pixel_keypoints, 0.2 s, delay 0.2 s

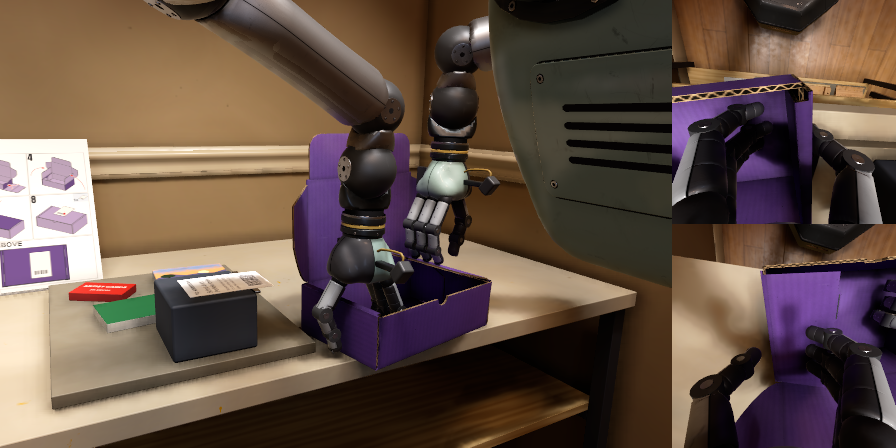R 173 41 861, -5 98 19, -75 9 -65, 51, tips 0 -36 145, 23 33 146, 0 33 146, -23 34 146. L 26 158 722, -6 98 17, -86 3 -50, 34, tips 0 31 145, 23 -31 146, 0 -21 146, -23 -31 146. Base. Camera 321, 2 -98 -20

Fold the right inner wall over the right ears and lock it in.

R598471517606570515581581520t500501500i500501500m500500500r500499500 L524557501497687493535680498t500501500i500503501m500492500r500495503 B500500500
